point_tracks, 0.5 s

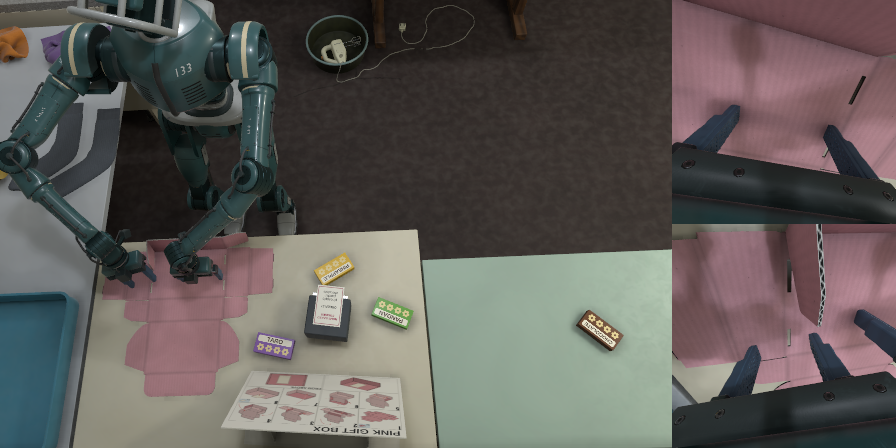R -582 170 1549, 23 54 81, 96 -28 -8, 60. L -409 161 1572, 6 38 92, 100 -6 -4, 104. Base. Camera 1512, -5 -37 -93
0: (118.4, 260.1, 1.453)
1: (128.7, 283.2, 1.553)
2: (153.5, 276.0, 1.546)
10: (188.0, 263.9, 1.461)
11: (220.7, 274.8, 1.570)
12: (180.5, 277.0, 1.574)
base: (0.000, 0.000, 0.000)

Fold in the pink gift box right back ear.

0: (102.1, 288.8, 1.441)
1: (111.0, 308.8, 1.543)
2: (136.0, 307.2, 1.531)
10: (189.9, 264.9, 1.478)
11: (222.5, 275.5, 1.586)
12: (182.8, 277.4, 1.592)
